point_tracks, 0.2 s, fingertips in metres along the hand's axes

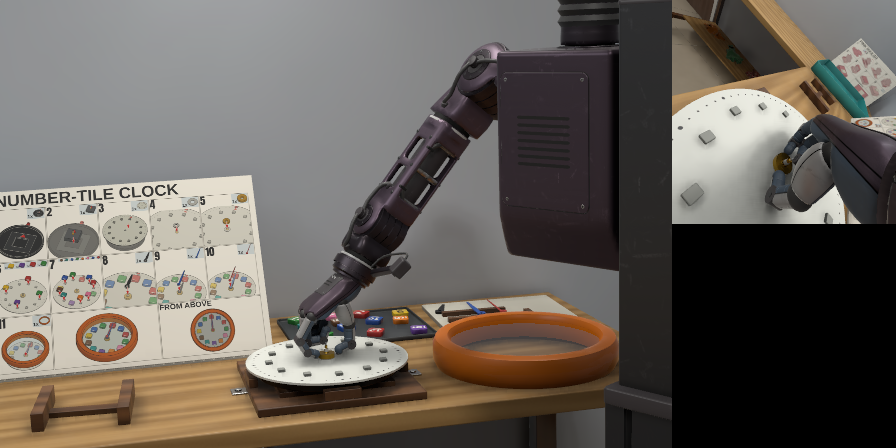R -13 189 1588, 4 99 16, -92 11 -38, 13, tips 14 21 90, 14 57 91, 6 37 62, -8 34 56, -18 33 50. Base. Camera 1276, -4 -98 -17
0: (322.2, 273.5, 1.568)
1: (336.7, 354.5, 1.594)
2: (315.4, 358.0, 1.581)
3 thumb: (0.014, 0.021, 0.090)
4 index: (0.014, 0.057, 0.091)
5 middle: (0.006, 0.037, 0.062)
6 ring: (-0.008, 0.034, 0.056)
7 little: (-0.018, 0.033, 0.050)
base: (0.000, 0.000, 0.000)

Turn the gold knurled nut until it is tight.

0: (322.2, 273.2, 1.568)
1: (336.2, 355.6, 1.588)
2: (315.6, 356.5, 1.587)
3 thumb: (0.015, 0.025, 0.090)
4 index: (0.014, 0.058, 0.091)
5 middle: (0.006, 0.037, 0.061)
